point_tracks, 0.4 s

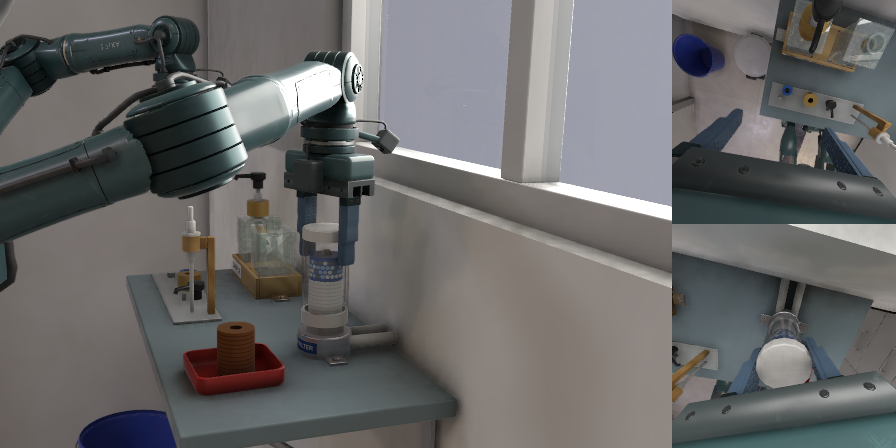R -12 32 928, -3 98 18, 71 15 -69, 57. L -259 -91 1226, -2 98 19, 35 18 -92, 110. Base. Camera 338, 2 -98 -19
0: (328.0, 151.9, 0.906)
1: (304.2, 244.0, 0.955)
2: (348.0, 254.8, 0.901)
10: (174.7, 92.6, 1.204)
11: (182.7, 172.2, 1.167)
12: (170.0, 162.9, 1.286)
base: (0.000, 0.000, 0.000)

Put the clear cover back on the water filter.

0: (328.3, 155.6, 0.907)
1: (309.6, 247.9, 0.954)
2: (343.0, 258.0, 0.904)
